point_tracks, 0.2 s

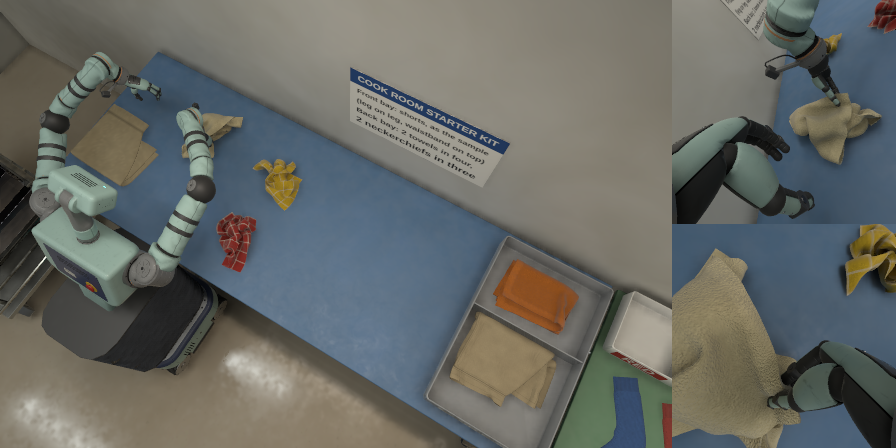R -530 -317 1876, -56 4 83, 73 49 47, 0, tips 11 34 106, 19 41 105, 4 44 106. L -691 -466 1788, 3 34 94, -100 8 0, 49, tips 13 -8 104, 17 -70 105, 3 -70 105. Base. Camera 1707, -2 -34 -94
0: (208.9, 135.4, 1.777)
1: (196.0, 139.8, 1.871)
2: (200.4, 142.7, 1.881)
3: (0.011, 0.034, 0.106)
4: (0.019, 0.041, 0.105)
5: (0.004, 0.044, 0.106)
10: (134.6, 76.5, 1.675)
11: (138.8, 97.6, 1.788)
12: (157.4, 96.1, 1.788)
13: (0.013, -0.008, 0.104)
14: (0.017, -0.070, 0.105)
15: (0.003, -0.070, 0.105)
base: (0.000, 0.000, 0.000)

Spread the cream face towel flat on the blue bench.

0: (206.2, 132.7, 1.759)
1: (194.8, 139.2, 1.857)
2: (199.5, 142.0, 1.866)
3: (0.018, 0.073, 0.082)
4: (0.014, 0.017, 0.090)
5: (0.004, 0.029, 0.098)
10: (134.7, 76.5, 1.676)
11: (138.9, 97.6, 1.788)
12: (157.5, 96.2, 1.788)
